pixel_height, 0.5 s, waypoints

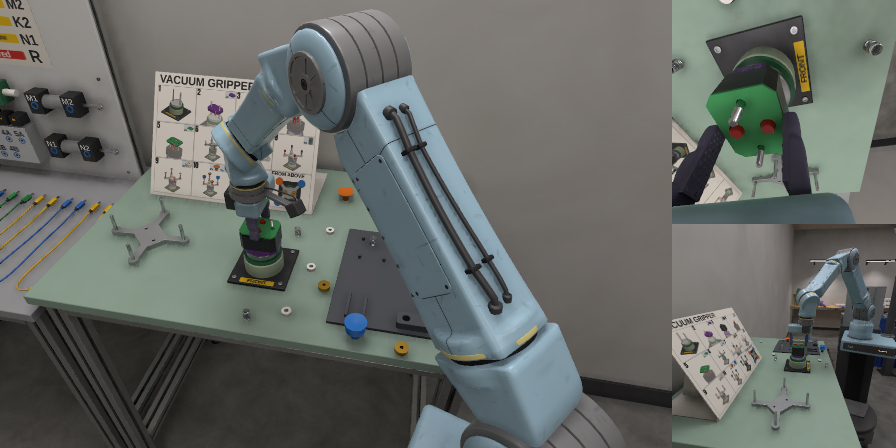R -144 533 641, 0 100 2, -19 2 -98, 55. Base. Camera 651, 1 62 78, 100 -2 0

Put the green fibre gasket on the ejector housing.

R254228126500500500515
